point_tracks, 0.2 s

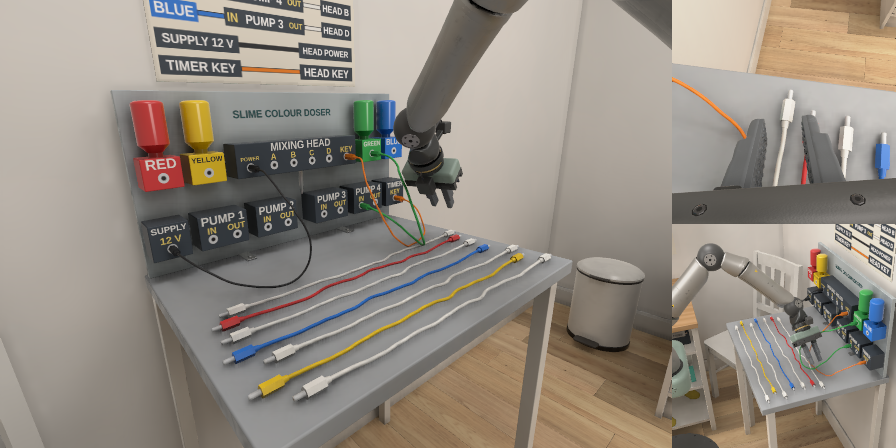R 243 -53 814, 44 57 70, 78 15 -61, 26. Camera 287, -4 -96 -28
0: (427.6, 164.3, 0.730)
1: (431.4, 198.9, 0.828)
2: (450.9, 201.1, 0.800)

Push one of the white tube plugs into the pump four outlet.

0: (421.4, 178.7, 0.752)
1: (430.9, 210.8, 0.845)
2: (448.7, 213.9, 0.812)
